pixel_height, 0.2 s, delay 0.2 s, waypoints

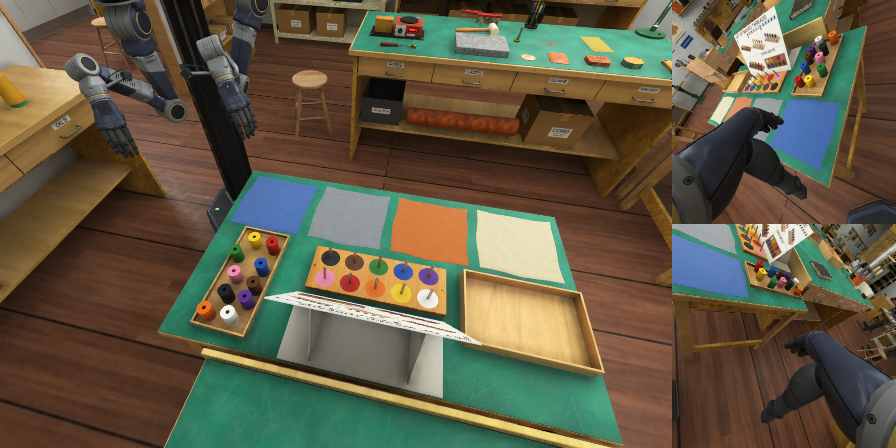R -691 627 872, 0 100 0, 56 0 -83, 96, tips 15 -12 123, 21 106 124, 4 106 125, -13 107 122, -28 104 102. L -331 595 918, 0 100 0, -56 0 83, 96, tips 15 12 123, 21 -106 124, 4 -106 125, -13 -107 122, -28 -104 102. Base. Camera 836, 0 77 64, 100 0 0

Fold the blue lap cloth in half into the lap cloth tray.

R129142209500500500500 L237126240500500500500 B544596395
